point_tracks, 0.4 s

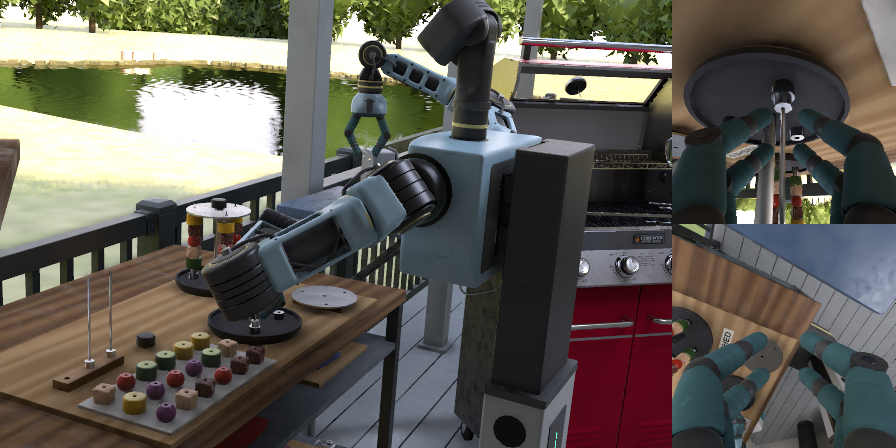R 72 -177 2008, -5 97 23, 100 6 -1, 27, tips 19 -22 131, 19 22 131, -19 22 131, -19 -22 131. L -163 163 1670, -25 68 68, -93 3 -38, 21, tips 18 20 131, 19 -18 131, -19 -17 131, -19 17 131. Base. Camera 639, 6 -97 -24
0: (368.6, 97.4, 1.980)
1: (355.5, 147.7, 2.008)
2: (375.3, 148.8, 2.008)
3: (0.019, -0.022, 0.131)
4: (0.019, 0.022, 0.131)
5: (-0.019, 0.022, 0.131)
6: (-0.019, -0.022, 0.131)
10: (264.2, 266.3, 1.588)
11: (242.2, 306.5, 1.663)
12: (262.2, 305.0, 1.678)
13: (0.018, 0.020, 0.131)
14: (0.019, -0.018, 0.131)
15: (-0.019, -0.017, 0.131)
16: (-0.019, 0.017, 0.131)
base: (0.000, 0.000, 0.000)

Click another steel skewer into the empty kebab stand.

0: (369.1, 97.4, 1.980)
1: (355.9, 147.7, 2.008)
2: (375.8, 148.8, 2.008)
10: (270.0, 257.0, 1.551)
11: (246.3, 301.0, 1.620)
12: (270.0, 299.4, 1.638)
13: (0.018, 0.021, 0.131)
14: (0.019, -0.023, 0.131)
15: (-0.019, -0.022, 0.131)
16: (-0.019, 0.022, 0.131)
base: (0.000, 0.000, -0.001)
